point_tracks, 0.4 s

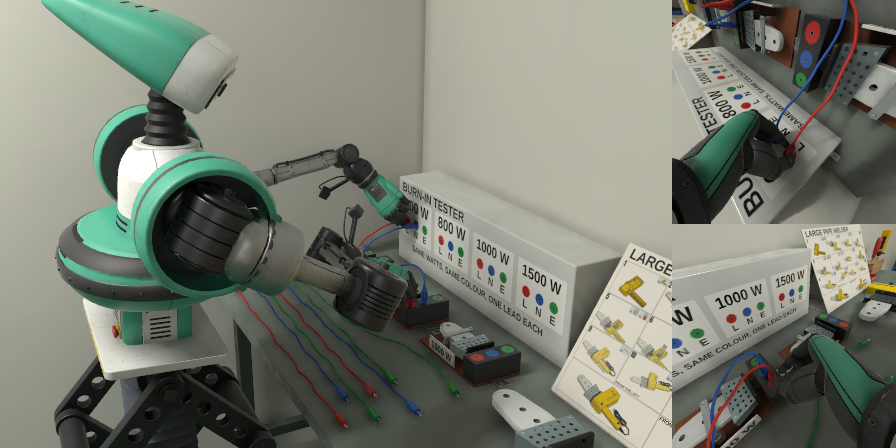R 148 146 1577, 41 51 76, 83 14 -54, 2, tips 17 35 124, 16 59 126, 7 45 63, -10 43 56, -22 42 51. L 164 -16 1900, 57 36 74, -41 -66 63, 3, tips 16 -35 124, 16 -61 126, 7 -45 63, -10 -43 56, -22 -42 51. Base. Camera 1559, -2 -94 -34
0: (385.3, 265.7, 1.486)
1: (400.9, 291.3, 1.583)
2: (410.1, 293.2, 1.571)
3: (0.017, 0.035, 0.124)
4: (0.016, 0.059, 0.126)
5: (0.007, 0.045, 0.063)
6: (-0.010, 0.043, 0.056)
7: (-0.022, 0.042, 0.051)
10: (374.6, 198.5, 1.811)
11: (397.6, 213.8, 1.907)
12: (401.7, 219.6, 1.893)
13: (0.016, -0.035, 0.124)
14: (0.016, -0.061, 0.126)
15: (0.007, -0.045, 0.063)
16: (-0.010, -0.043, 0.056)
17: (-0.022, -0.042, 0.051)
base: (0.000, 0.000, 0.000)

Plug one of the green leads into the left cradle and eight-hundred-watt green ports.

0: (376.4, 231.6, 1.413)
1: (387.6, 271.9, 1.498)
2: (401.6, 272.6, 1.484)
3: (0.015, 0.029, 0.124)
4: (0.015, 0.066, 0.126)
5: (0.007, 0.043, 0.070)
6: (-0.010, 0.041, 0.061)
7: (-0.022, 0.040, 0.055)
10: (360.6, 183.6, 1.762)
11: (379.5, 197.2, 1.869)
12: (387.1, 204.4, 1.850)
13: (0.015, -0.029, 0.124)
14: (0.015, -0.066, 0.126)
15: (0.007, -0.043, 0.070)
16: (-0.010, -0.042, 0.060)
17: (-0.022, -0.040, 0.056)
base: (0.000, 0.000, 0.001)
